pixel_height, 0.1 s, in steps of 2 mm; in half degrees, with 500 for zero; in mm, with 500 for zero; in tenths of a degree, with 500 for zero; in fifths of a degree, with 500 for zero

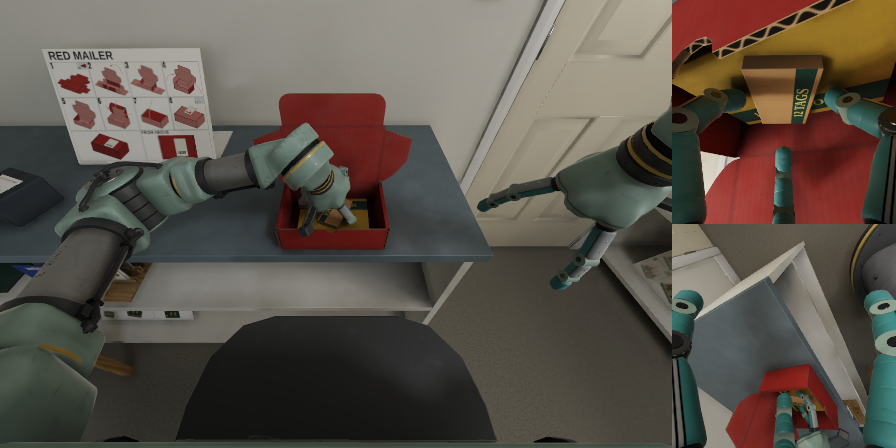R 309 296 250, 0 97 26, -87 13 -48, 142, tips 0 -82 147, 71 41 147, -71 41 147. L 2 413 426, 22 85 48, -96 26 -2, 74, tips 0 48 146, 39 -23 147, -36 -21 146. Base. Head 0 49. Camera 1270, 0 75 66, 100 0 0

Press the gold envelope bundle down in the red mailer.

R539227487t500499500i500500500m500500500 L336202428500500500501t500501501i498502499m499499501 B500500500
